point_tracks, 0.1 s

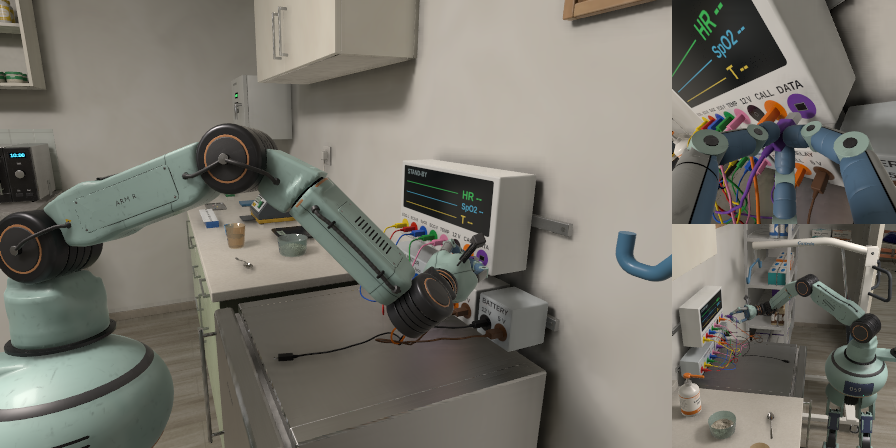R 255 75 829, 52 -18 83, 40 92 -5, 8, tips 0 -13 145, 7 4 143, -12 8 146. Base. Camera 483, 0 -97 -24
0: (445.5, 278.7, 0.730)
1: (461.2, 254.5, 0.830)
2: (467.0, 267.3, 0.829)
3: (0.000, -0.013, 0.145)
4: (0.007, 0.004, 0.143)
5: (-0.012, 0.008, 0.146)
base: (0.000, 0.000, 0.000)

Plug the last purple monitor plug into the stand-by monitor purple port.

0: (452.9, 278.5, 0.731)
1: (466.3, 256.2, 0.833)
2: (470.6, 265.4, 0.833)
3: (-0.001, -0.006, 0.142)
4: (0.005, 0.003, 0.141)
5: (-0.005, -0.001, 0.141)
